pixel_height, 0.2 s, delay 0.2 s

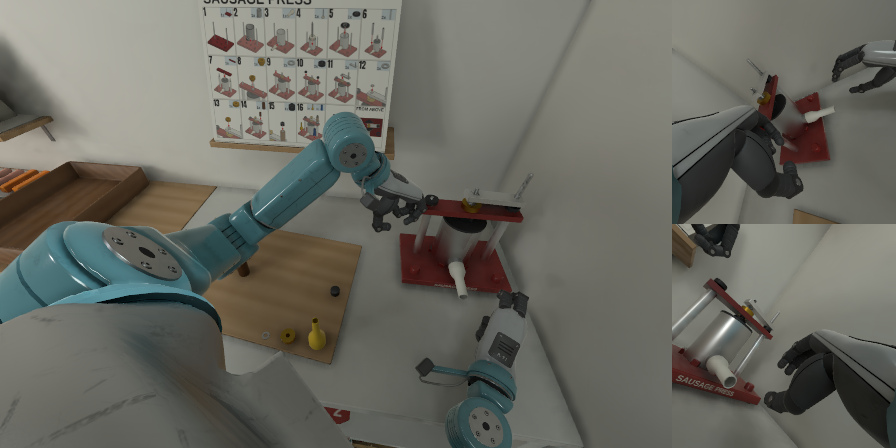R 305 469 270, 43 54 72, 42 -83 37, 40, tips 15 19 124, 21 74 125, 4 74 125. L 123 373 399, 1 100 0, -93 1 -37, 17, tips 17 -24 107, 18 -68 108, 6 -44 75. Base. Head 47 42. Camera 553, 0 67 74, 100 0 0

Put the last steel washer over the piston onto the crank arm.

R495309084500500500501t500500500m500500500 L356250139500548500494t500497499i500502500m500500499 B500500500
